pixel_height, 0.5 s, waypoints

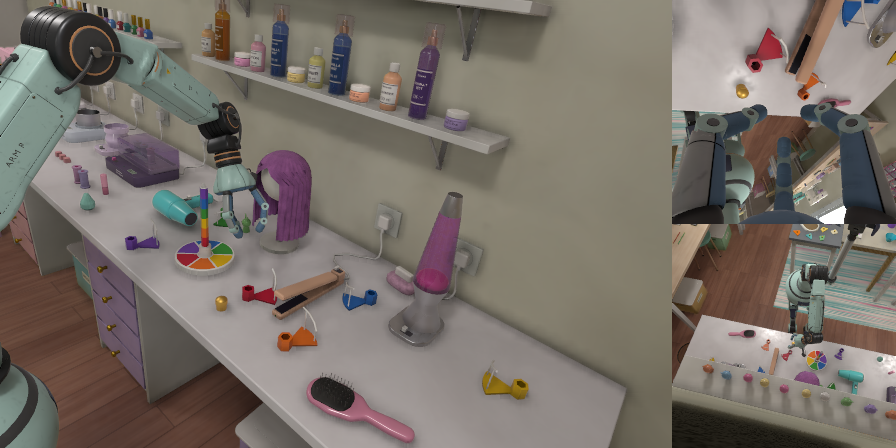R -150 496 874, 32 88 -36, 60 -48 -64, 44, tips 0 -30 147, 26 15 147, -26 15 147. Base. Camera 693, 6 46 89, 99 -12 0

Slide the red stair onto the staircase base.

R244261107500500500501t500501500i499500500m501499500 B500500500
